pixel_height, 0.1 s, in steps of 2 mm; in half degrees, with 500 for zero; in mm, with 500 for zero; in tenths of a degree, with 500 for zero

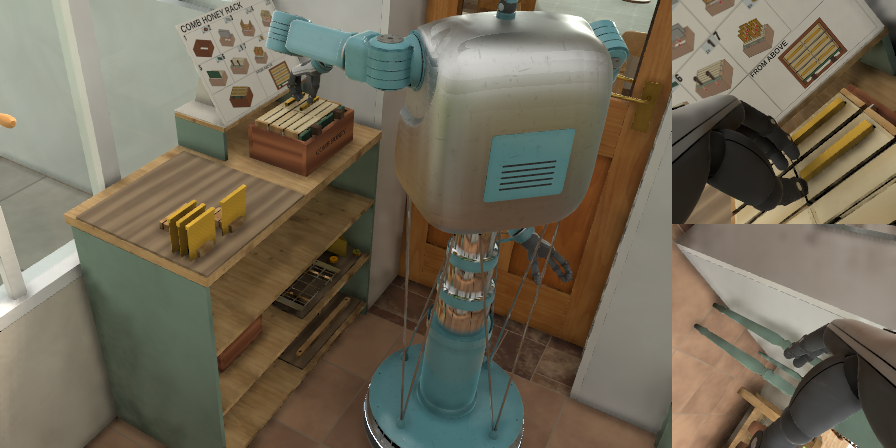R 636 1211 1450, 26 52 -81, 85 27 45, 96, tips 15 -12 123, 21 106 124, 4 106 125. L -67 859 1828, -4 100 6, 86 7 -51, 19, tips 15 -30 125, 24 -64 125, 7 -64 125. Base. Camera 1822, 2 58 81, 100 -3 0

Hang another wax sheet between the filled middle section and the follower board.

R551278306 L296104482499500499499t500500500i500500500m500500500 B500500500
